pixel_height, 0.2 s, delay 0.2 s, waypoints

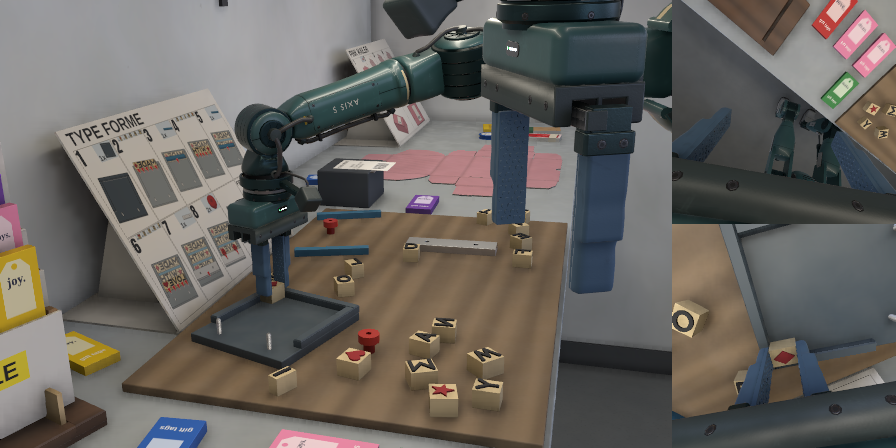R -98 380 963, 0 100 0, -56 0 -83, 27. L 118 142 425, 0 100 0, -14 0 99, 110. Base. Camera 430, -1 30 95, 100 3 0

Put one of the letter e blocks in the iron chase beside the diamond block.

R273265072500500500505 L543231289500501500500 B500500500
